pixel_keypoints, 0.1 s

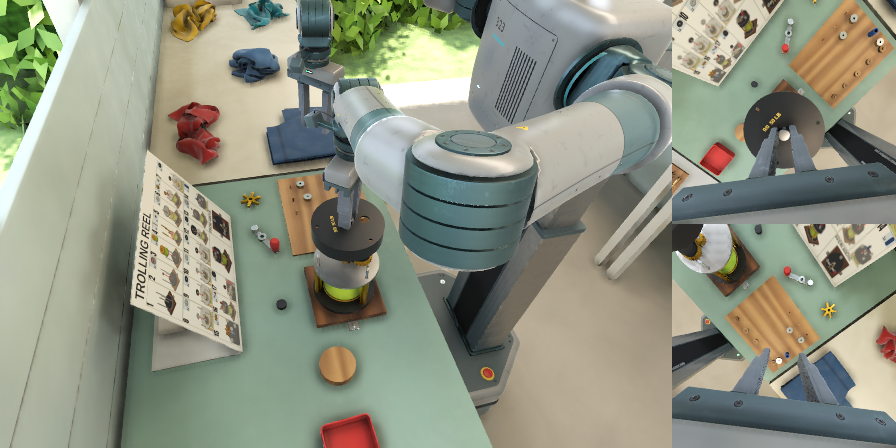R -51 -252 1043, -3 67 74, -83 -43 35, 52. L 24 -14 827, -3 67 74, 44 -65 61, 21. Base. Camera 874, 3 -67 -74

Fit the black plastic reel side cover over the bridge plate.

R479285499491358499468343499 L515422506513485498510494514 B500500500
